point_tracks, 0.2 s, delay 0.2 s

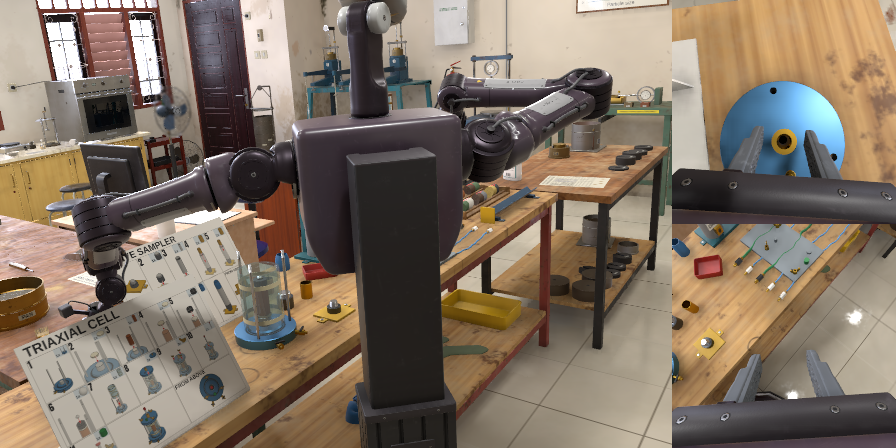R 272 -102 1618, 0 69 72, 99 -11 10, 50. L -584 349 1422, -30 95 -2, -60 -17 78, 46. Base. Camera 759, -8 -96 -28
0: (443.9, 148.8, 1.531)
1: (425.3, 185.6, 1.614)
2: (451.2, 182.8, 1.622)
10: (98.4, 324.1, 1.425)
11: (78.7, 368.7, 1.448)
12: (86.7, 379.0, 1.397)
base: (0.000, 0.000, 0.000)

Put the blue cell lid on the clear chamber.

0: (443.8, 148.8, 1.531)
1: (425.1, 185.6, 1.615)
2: (451.1, 182.8, 1.622)
10: (100.1, 332.1, 1.431)
11: (80.4, 376.2, 1.454)
12: (88.4, 386.9, 1.403)
